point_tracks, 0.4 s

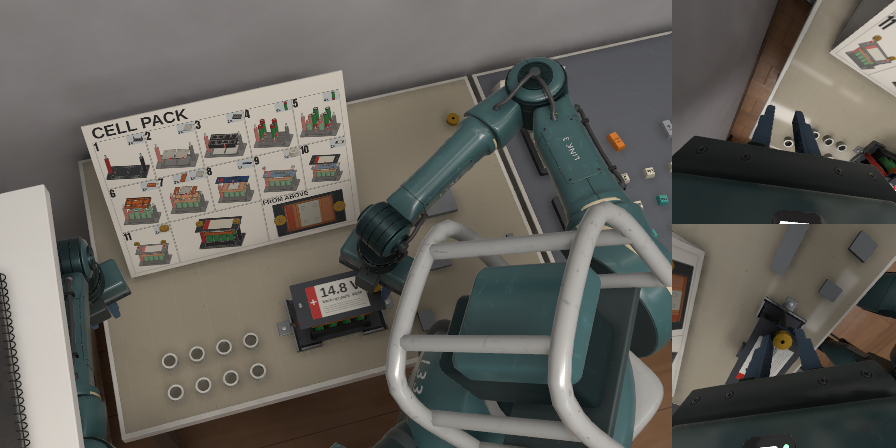R 63 101 1333, -2 45 89, 86 46 -21, 32. L -366 144 1289, -2 45 90, 86 -44 24, 26. Base. Camera 2144, 2 -44 -90
0: (378.1, 254.3, 1.226)
1: (359.6, 277.1, 1.339)
2: (387.6, 292.4, 1.328)
10: (82.3, 285.9, 1.181)
11: (115.8, 307.7, 1.294)
12: (88.5, 321.5, 1.283)
base: (0.000, 0.000, 0.000)

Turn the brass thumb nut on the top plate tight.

0: (378.0, 253.9, 1.225)
1: (357.4, 280.6, 1.335)
2: (388.9, 287.6, 1.330)
10: (82.2, 285.8, 1.181)
11: (115.7, 307.7, 1.294)
12: (88.5, 321.5, 1.283)
